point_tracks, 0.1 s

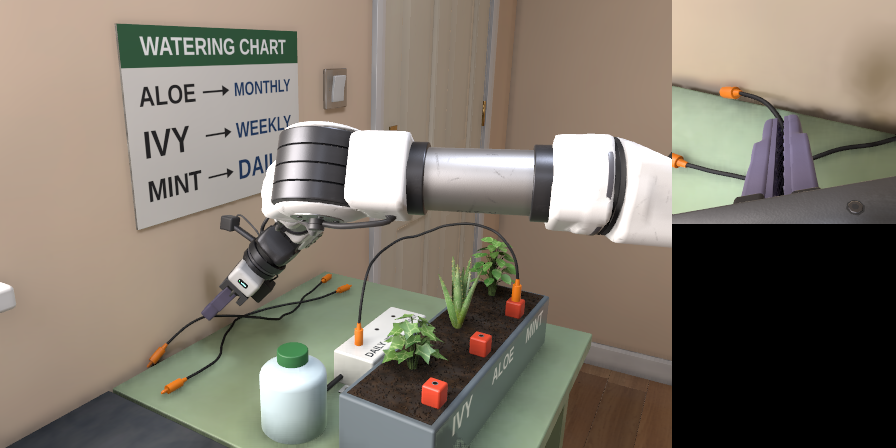R -212 147 987, -70 66 29, 13 -29 95, 3. Base. Camera 492, 0 -96 -29
0: (256.8, 264.4, 0.952)
1: (208.2, 312.1, 0.976)
2: (212.7, 306.3, 0.998)
base: (0.000, 0.000, 0.000)

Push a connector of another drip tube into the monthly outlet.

0: (263.3, 238.5, 0.938)
1: (213.5, 288.6, 0.958)
2: (217.1, 283.3, 0.979)
